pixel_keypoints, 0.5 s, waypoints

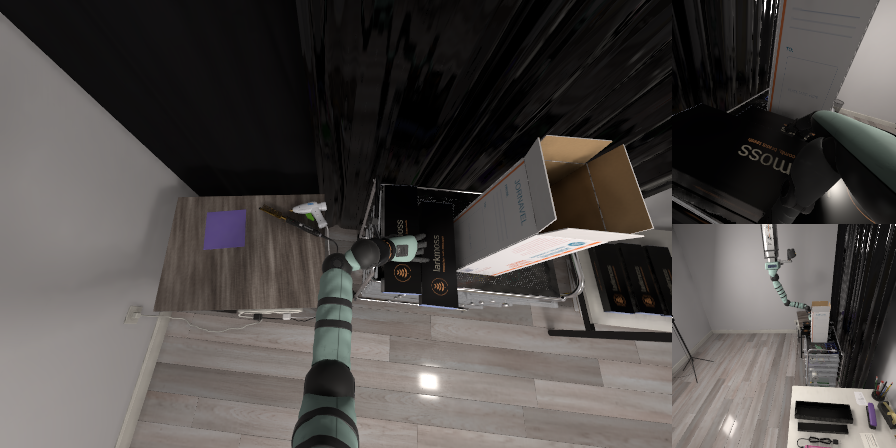R 211 48 835, 13 -7 99, 99 2 -13, 96, tips 12 -15 121, 27 115 120, 5 107 125, -16 109 121, -44 122 85. Base. Camera 798, 0 -36 -93

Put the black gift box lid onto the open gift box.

R568526519546520517581521517t499514504i501502499m500492501r501493502l499501499 B500500500
